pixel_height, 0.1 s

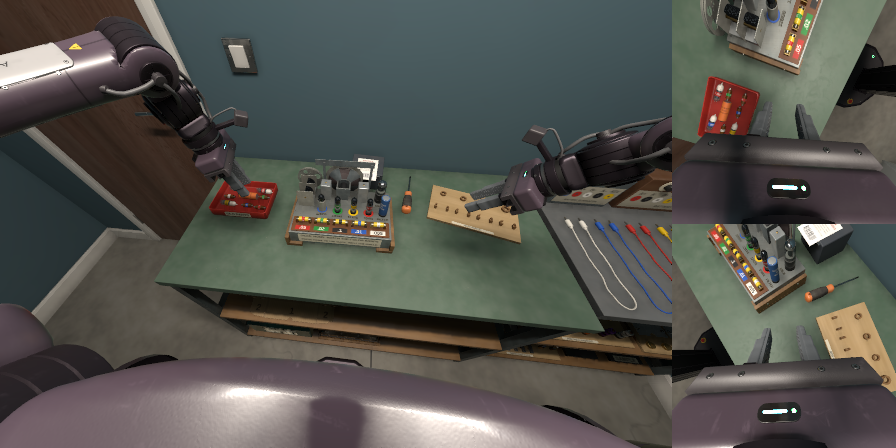R 318 378 352, -48 80 35, 58 0 81, 35. L -226 382 406, 25 97 4, 16 0 -99, 33. Base. Camera 608, 0 80 60, 100 0 0

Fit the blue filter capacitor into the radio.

done
